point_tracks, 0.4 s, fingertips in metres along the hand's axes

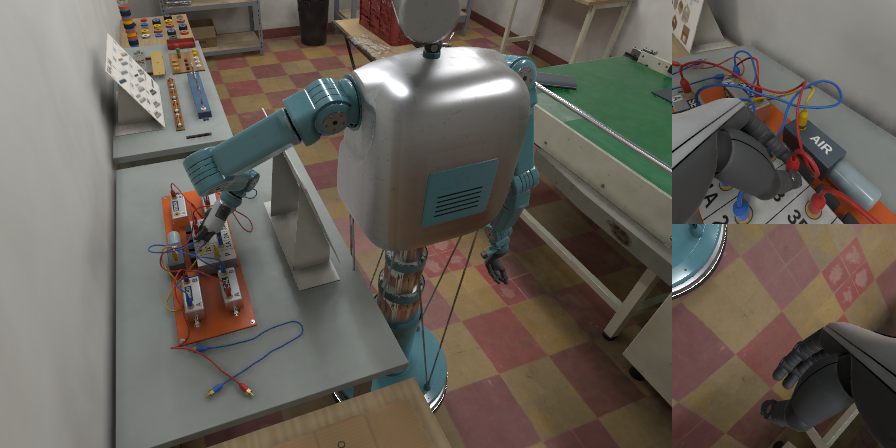R 601 204 1625, 44 90 6, -17 2 98, 25, tips 15 27 124, 21 67 125, 4 67 126. L -408 31 1329, -68 48 56, 0 -76 65, 1, tips 12 -34 125, 16 -56 126, 7 -45 63. Base. Camera 1795, 2 -75 -67
0: (487.1, 249.8, 1.617)
1: (504.5, 280.1, 1.603)
2: (497.8, 278.8, 1.647)
3 thumb: (0.015, 0.027, 0.124)
4 index: (0.021, 0.067, 0.125)
5 middle: (0.004, 0.067, 0.126)
10: (218.7, 213.6, 1.262)
11: (197.7, 230.6, 1.336)
12: (196.3, 236.2, 1.322)
13 thumb: (0.012, -0.034, 0.125)
14 index: (0.016, -0.056, 0.126)
15 middle: (0.007, -0.045, 0.063)
base: (0.000, 0.000, 0.000)

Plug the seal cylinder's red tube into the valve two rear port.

0: (487.1, 249.9, 1.617)
1: (504.5, 280.1, 1.602)
2: (497.8, 278.8, 1.647)
5 middle: (0.004, 0.067, 0.125)
10: (219.2, 215.6, 1.268)
11: (198.2, 232.6, 1.341)
12: (196.9, 237.9, 1.328)
13 thumb: (0.017, -0.056, 0.117)
14 index: (0.020, -0.036, 0.117)
15 middle: (0.007, -0.044, 0.063)
